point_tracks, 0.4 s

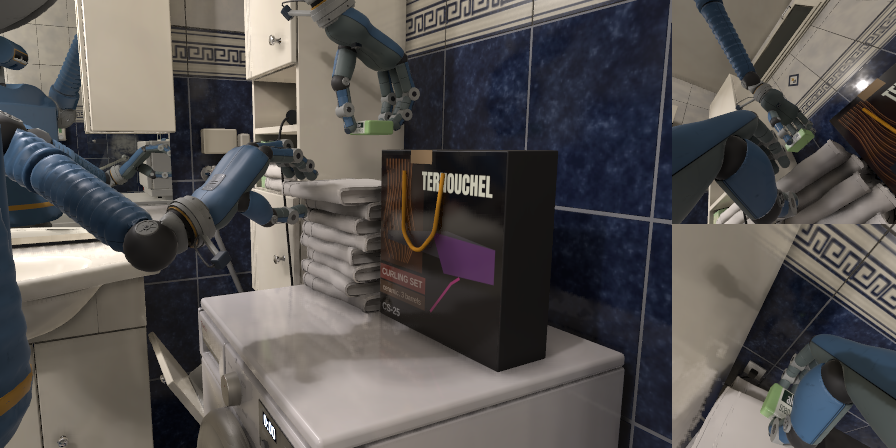R 68 -215 1076, 0 99 14, 90 -6 43, 53, tips 26 34 198, 37 113 200, 7 113 200, -22 114 193. L -69 -64 1003, 65 14 74, -17 99 -4, 49, tips 26 -38 198, 37 -112 199, 7 -112 199, -22 -112 194. Camera 1161, 0 -99 -15
0: (367.6, 62.2, 1.059)
1: (351.9, 120.7, 1.060)
2: (382.2, 121.5, 1.091)
3: (0.026, 0.034, 0.198)
4: (0.037, 0.113, 0.200)
5: (0.007, 0.113, 0.200)
6: (-0.022, 0.114, 0.193)
10: (252.6, 177.8, 0.914)
11: (297.0, 207.5, 1.001)
12: (302.9, 173.2, 1.004)
13: (0.026, -0.038, 0.198)
14: (0.037, -0.112, 0.199)
15: (0.007, -0.112, 0.199)
16: (-0.022, -0.112, 0.194)

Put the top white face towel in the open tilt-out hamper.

0: (367.9, 61.4, 1.058)
1: (355.2, 120.1, 1.064)
2: (379.4, 120.6, 1.089)
3: (0.027, 0.046, 0.196)
4: (0.037, 0.106, 0.198)
5: (0.007, 0.107, 0.199)
6: (-0.022, 0.115, 0.194)
10: (273.5, 177.0, 0.935)
11: (315.2, 206.6, 1.022)
12: (321.1, 173.1, 1.025)
